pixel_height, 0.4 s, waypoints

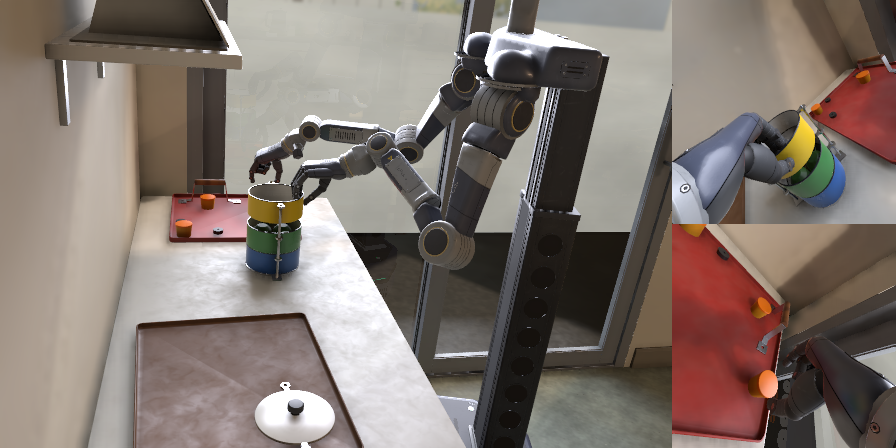R -176 634 1890, -12 97 23, -99 -12 -4, 36, tips 15 12 125, 15 82 126, 6 44 74, -10 40 66, -22 39 59. L -39 526 1458, -39 92 3, 92 39 -7, 1, tips 15 -36 124, 21 -54 126, 4 -51 124, -12 -51 122, -28 -62 109. Base. Camera 706, 3 37 93, 100 -9 0

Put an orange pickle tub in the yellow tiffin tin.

R262191036501500501486t500512500i500488500m499499500r500500500l500500500 L301205161500501501499t500490496i500506498m500500500r500503499l500500500 B500500500
